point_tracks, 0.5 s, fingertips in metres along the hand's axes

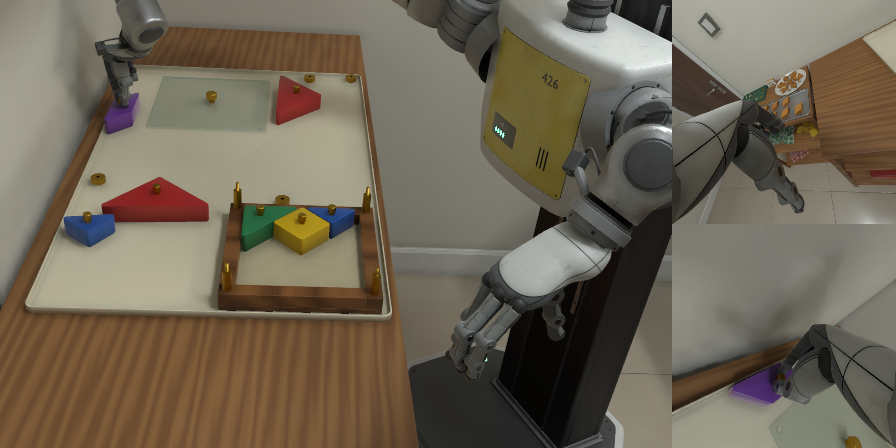R -445 -261 1654, -6 82 57, -57 -49 65, 1, tips 17 38 134, 18 63 136, 7 47 76, -11 44 68. L 184 124 853, -6 82 57, 90 -20 39, 104, tips 9 10 133, 25 -112 135, 6 -113 135, -11 -113 131. Base. Camera 810, 6 -82 -57
0: (115.4, 42.5, 1.586)
1: (122.9, 99.3, 1.647)
2: (118.9, 95.4, 1.661)
3 thumb: (0.017, 0.038, 0.134)
4 index: (0.018, 0.063, 0.136)
5 middle: (0.007, 0.047, 0.076)
6 ring: (-0.011, 0.044, 0.068)
10: (529.0, 249.0, 0.785)
11: (552.1, 324.2, 0.877)
12: (458.1, 353.8, 0.829)
13 thumb: (0.009, 0.010, 0.133)
14 index: (0.025, -0.112, 0.135)
15 middle: (0.006, -0.113, 0.135)
16 ring: (-0.011, -0.113, 0.131)
base: (0.000, 0.000, 0.000)

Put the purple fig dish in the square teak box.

0: (114.7, 35.6, 1.578)
1: (122.2, 92.8, 1.639)
2: (118.3, 89.1, 1.652)
3 thumb: (0.018, 0.053, 0.130)
4 index: (0.019, 0.050, 0.131)
5 middle: (0.007, 0.047, 0.071)
6 ring: (-0.011, 0.045, 0.063)
10: (529.1, 248.7, 0.785)
11: (552.1, 324.0, 0.877)
12: (458.1, 353.6, 0.829)
